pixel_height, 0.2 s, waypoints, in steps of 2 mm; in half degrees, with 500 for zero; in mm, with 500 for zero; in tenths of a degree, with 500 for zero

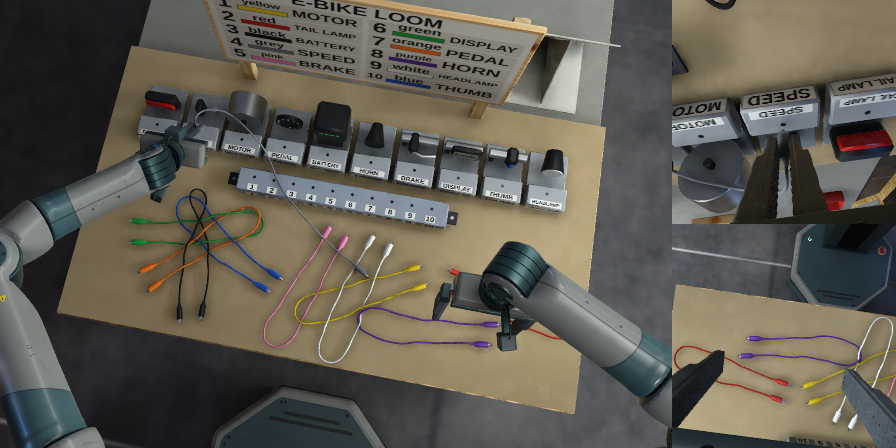R 235 1195 97, -3 98 -18, -98 0 19, 128. L -328 1418 539, 12 79 60, -98 0 19, 12. Base. Camera 2308, -1 98 22, 100 1 0

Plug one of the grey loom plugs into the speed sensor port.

R475319556501500501500 L195130440500500500489 B500501500
